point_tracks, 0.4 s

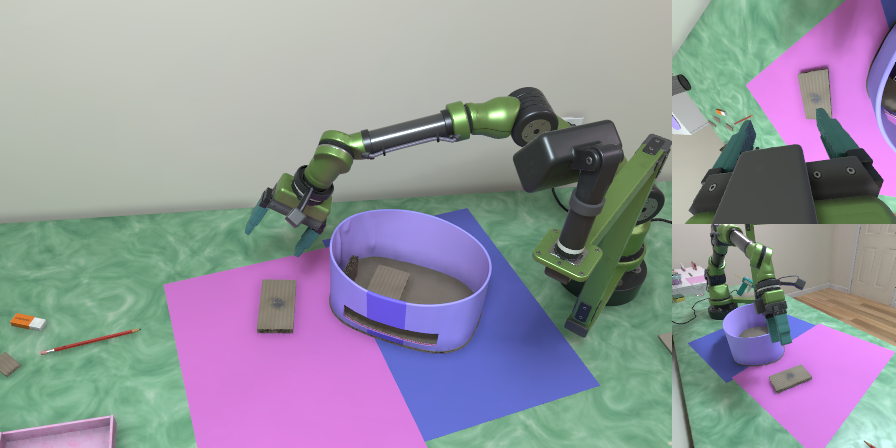R -108 22 1167, -49 63 60, 87 41 28, 88. Camera 971, 2 -74 -67
0: (306.1, 191.6, 1.094)
1: (247.5, 223.1, 1.152)
2: (301.2, 247.6, 1.182)

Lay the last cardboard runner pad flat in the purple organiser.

0: (274.5, 224.5, 1.141)
1: (214.3, 250.7, 1.187)
2: (264.8, 274.9, 1.228)
